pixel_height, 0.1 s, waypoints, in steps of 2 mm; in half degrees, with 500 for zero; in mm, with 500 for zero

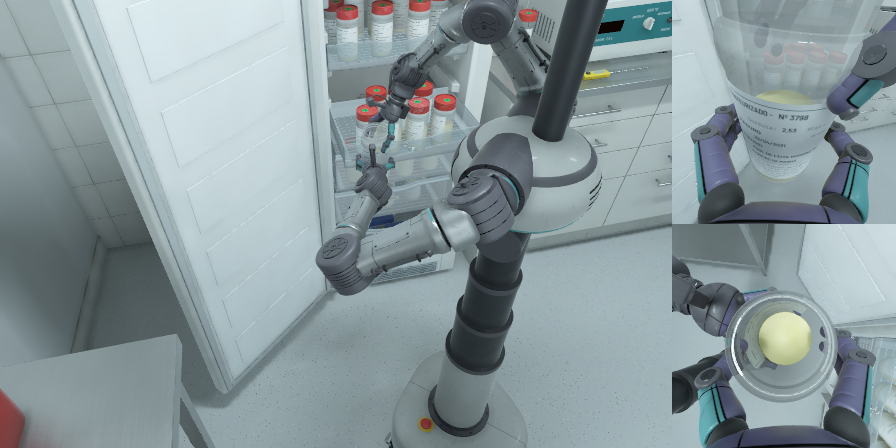R 69 622 948, -43 88 -19, -40 0 92, 59, tips 0 -36 96, 8 34 97, -8 35 97. L 66 671 941, 9 24 97, 100 -1 -9, 60, tips 0 36 96, 8 -36 97, -8 -35 97. Camera 1720, -3 68 73, 100 4 0

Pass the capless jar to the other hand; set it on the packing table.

R376140549500500500483t500504500i500497500m500497500 L375159525500500500485t500473495i500523498m500523497
